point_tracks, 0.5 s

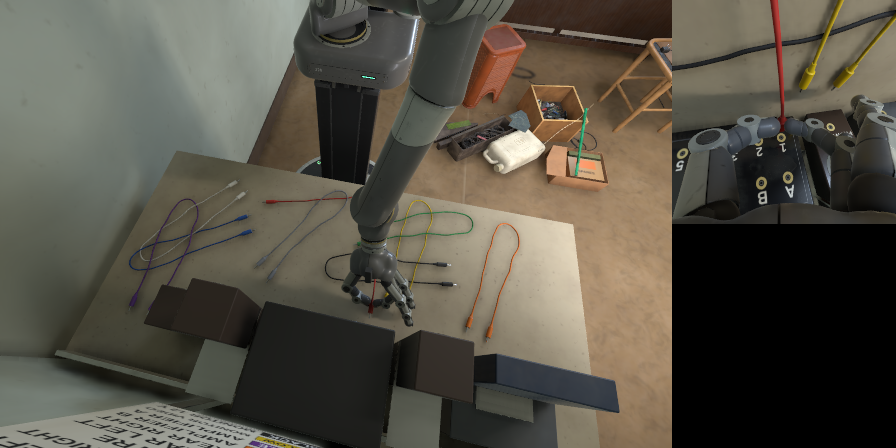R 95 207 802, 4 88 48, 96 10 -28, 4, tips 0 -17 158, 30 96 176, 0 10 161, -30 95 176. Base. Camera 863, 0 -43 -90
0: (372.2, 265.5, 0.745)
1: (367.0, 302.4, 0.805)
2: (376.3, 304.0, 0.799)
3: (0.000, -0.017, 0.158)
4: (0.030, 0.096, 0.176)
5: (0.000, 0.010, 0.161)
6: (-0.030, 0.095, 0.176)
base: (0.000, 0.000, 0.000)

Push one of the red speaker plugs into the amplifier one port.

0: (371.8, 267.2, 0.745)
1: (367.5, 304.2, 0.805)
2: (375.2, 305.5, 0.800)
3: (0.000, -0.010, 0.154)
4: (0.030, 0.092, 0.177)
5: (0.000, -0.003, 0.153)
6: (-0.030, 0.092, 0.177)
